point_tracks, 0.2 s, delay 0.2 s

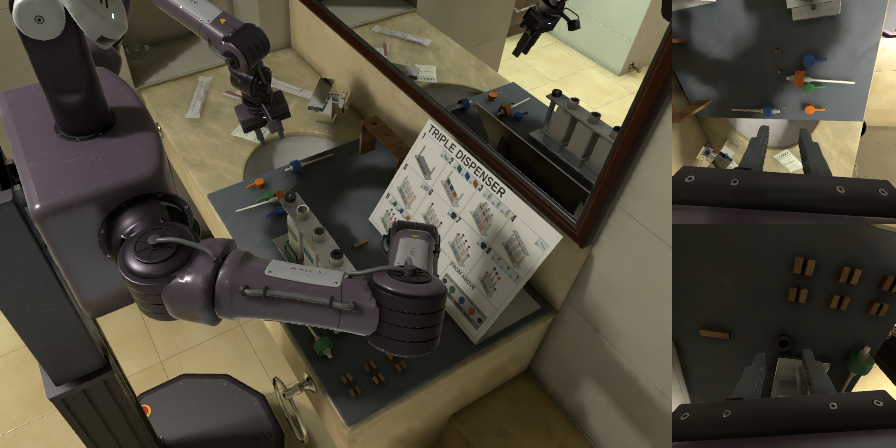R 93 191 1191, -16 56 81, -70 51 -49, 42. L -152 -205 1345, 10 44 89, -93 36 -7, 34. Base. Camera 1080, 1 -68 -73
0: (394.1, 288.1, 1.093)
1: (389.6, 306.2, 1.206)
2: (369.7, 323.8, 1.176)
10: (259.5, 103.9, 1.238)
11: (259.6, 139.8, 1.343)
12: (281.3, 131.8, 1.347)
base: (0.000, 0.000, 0.000)

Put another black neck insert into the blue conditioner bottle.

0: (393.1, 289.2, 1.098)
1: (389.0, 307.0, 1.211)
2: (369.1, 324.6, 1.180)
10: (259.4, 103.8, 1.238)
11: (259.4, 139.7, 1.343)
12: (281.2, 131.7, 1.347)
